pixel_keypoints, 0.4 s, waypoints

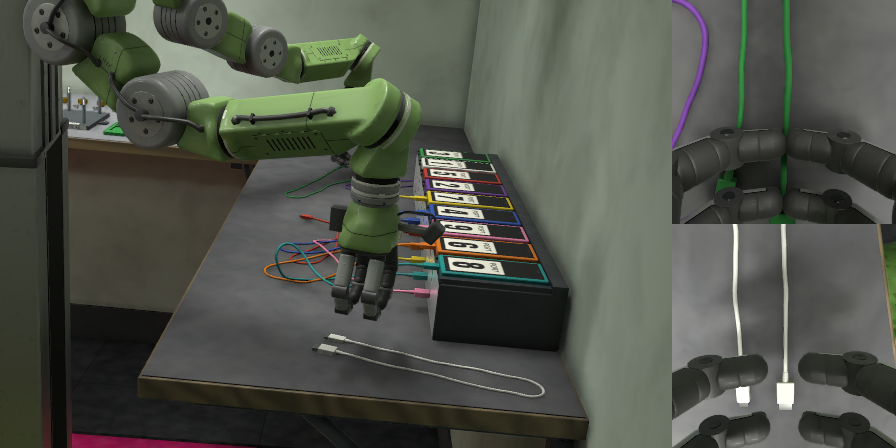R 35 112 1120, -8 94 32, -29 28 -91, 15, tips 18 -16 130, 18 16 131, -18 16 130, -18 -16 131. L 31 -132 2004, -9 95 31, -79 -25 55, 0, tips 19 7 131, 18 -7 131, -18 -8 131, -18 7 131. Base. Camera 523, 8 -95 -31

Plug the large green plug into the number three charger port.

R535497500531620502523638498t500499500i500500500m500501500r500500499 L517334497508409498517413496t500491494i500514491m500513492r500487492
